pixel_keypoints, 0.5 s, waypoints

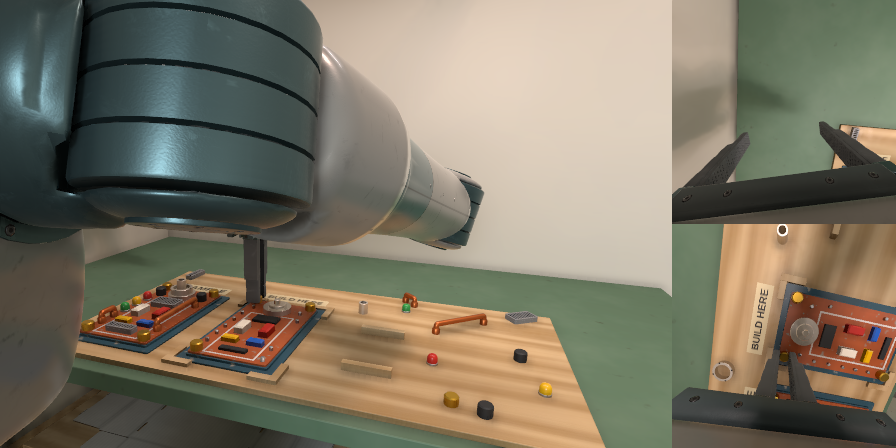R -147 127 810, -3 98 20, -23 19 -96, 16. L -481 -5 1033, -3 98 20, 100 4 -5, 128. Base. Camera 328, 3 -98 -20

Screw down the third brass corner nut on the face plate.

R419505500426593509414607492 L292419500 B500500500
